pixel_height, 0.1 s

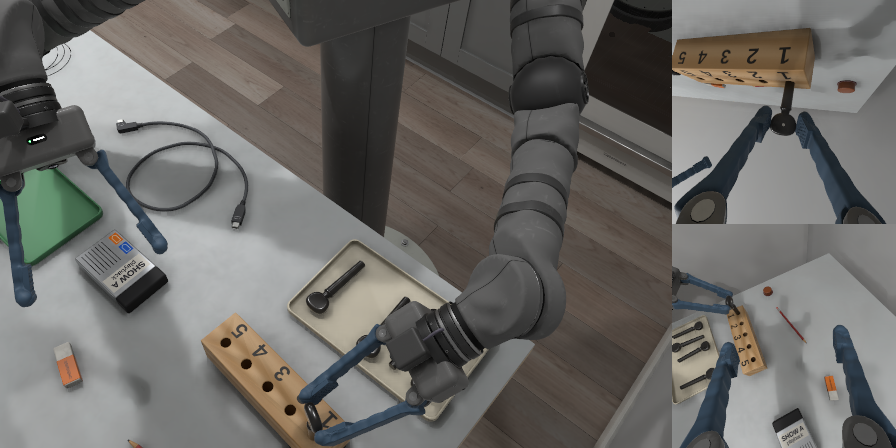R -251 549 340, 34 66 -67, -88 -2 -47, 124. L -11 684 232, -79 53 -31, 38 2 -93, 33. Camera 795, 0 81 59, 100 -1 0

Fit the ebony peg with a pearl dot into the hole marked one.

L323414106500500500492
